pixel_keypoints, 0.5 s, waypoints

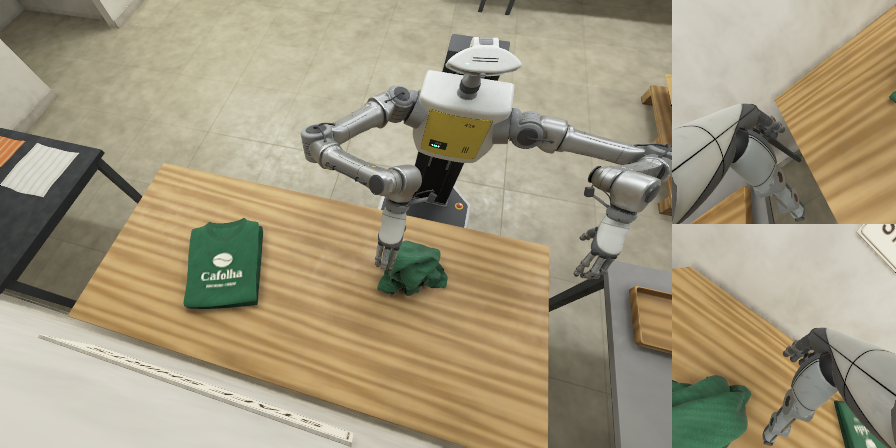R 170 73 1011, 6 45 89, -31 86 -41, 104, tips 9 -10 133, 25 112 135, 7 113 135, -11 113 131. L 727 91 989, 6 45 89, 31 -86 42, 104, tips 9 10 133, 25 -112 135, 7 -113 135, -11 -113 131. Base. Camera 1220, -6 -45 -89

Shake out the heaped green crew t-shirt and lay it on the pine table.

R558509500559508500550562500 L768519500742517500742573500 B500500507
